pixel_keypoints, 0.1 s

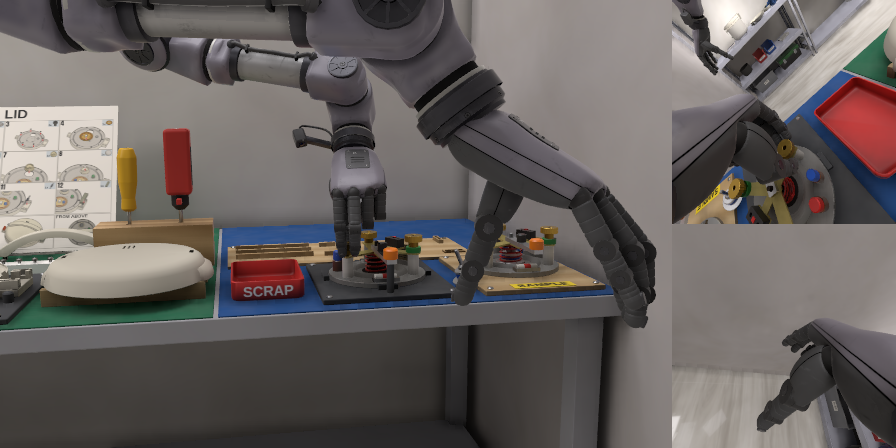R 153 52 509, 1 99 17, 95 4 -30, 96, tips 15 -12 123, 26 105 124, 5 106 125, -16 106 122, -40 102 103. L 16 28 992, 3 98 18, -2 -18 98, 28, tips 15 -25 124, 22 -68 126, 5 -69 125, -11 -40 66, -27 -38 59. Base. Camera 253, -1 -99 -17

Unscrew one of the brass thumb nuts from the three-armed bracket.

R712360499627597499790613499 L509402499515523494503531503t500501500i500500500m500501501r500500500l500500500 B500500500
